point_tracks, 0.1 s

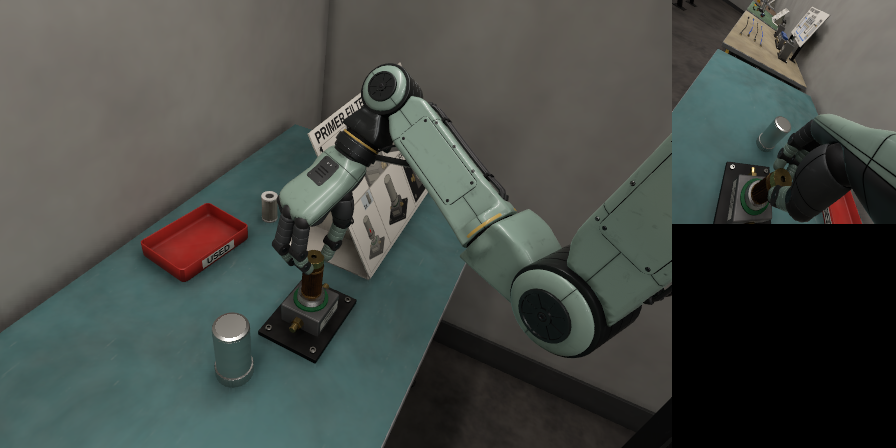R -33 49 714, -9 77 63, -82 30 -49, 21, tips 20 35 148, 31 75 150, 7 75 149, -13 51 67. Camera 636, 9 -77 -63
0: (319.0, 191.1, 0.638)
1: (324.6, 250.6, 0.724)
2: (302.2, 259.5, 0.704)
3: (0.020, 0.035, 0.148)
4: (0.031, 0.075, 0.150)
5: (0.007, 0.075, 0.149)
6: (-0.013, 0.051, 0.067)

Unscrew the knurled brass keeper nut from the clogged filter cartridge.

0: (318.1, 190.5, 0.639)
1: (320.3, 251.7, 0.720)
2: (305.2, 257.5, 0.707)
3: (0.021, 0.043, 0.146)
4: (0.030, 0.072, 0.149)
5: (0.007, 0.071, 0.148)
6: (-0.013, 0.051, 0.068)
